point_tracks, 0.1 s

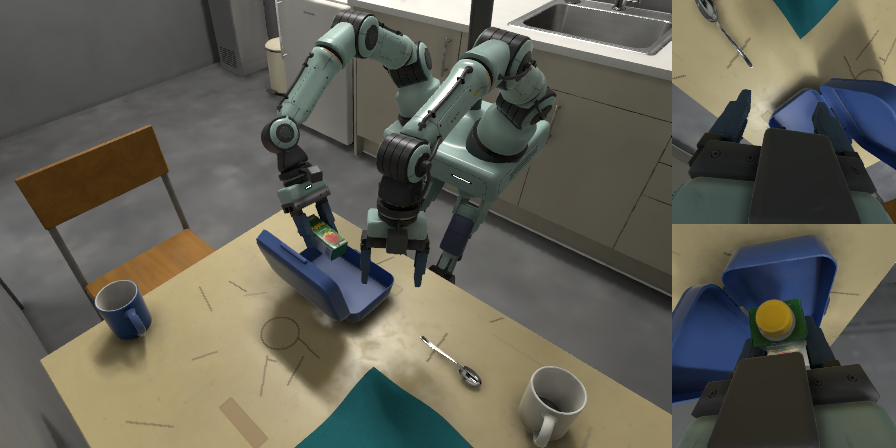R -31 25 935, 37 91 19, 71 -40 57, 49. L 98 91 782, -2 85 52, -100 -5 6, 82. Camera 739, -3 -75 -66
0: (298.6, 182.2, 0.913)
1: (307.9, 241.9, 0.915)
2: (331.9, 228.2, 0.955)
10: (396.3, 216.3, 0.719)
11: (361.4, 272.9, 0.785)
12: (419.2, 276.4, 0.779)

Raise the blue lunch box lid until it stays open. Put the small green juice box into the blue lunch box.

0: (300.8, 192.1, 0.909)
1: (312.6, 251.4, 0.909)
2: (337.1, 237.6, 0.939)
10: (416.7, 234.2, 0.709)
11: (382.3, 293.3, 0.770)
12: (439.1, 287.8, 0.780)
